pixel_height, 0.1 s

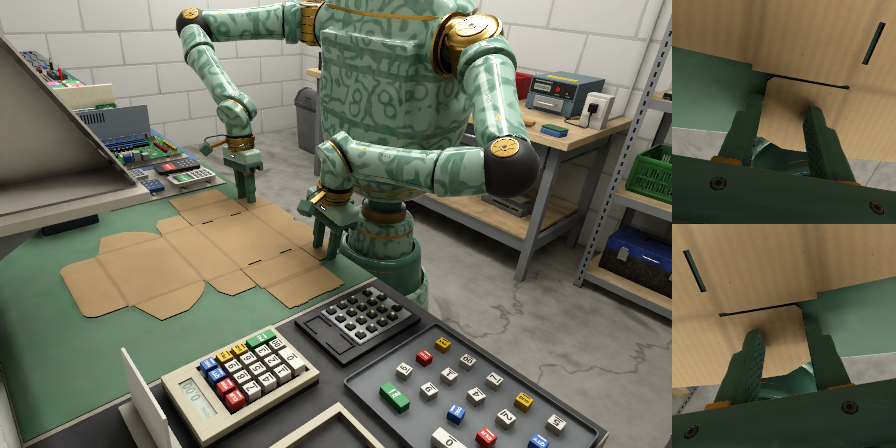R -197 493 1046, 9 99 -9, -65 13 75, 34. L 4 493 813, -9 99 10, -64 -14 76, 34. Base. Camera 504, 3 47 88, 100 -5 0

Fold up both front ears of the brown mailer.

R247196009499501498498 L321247009502502501498 B500500500
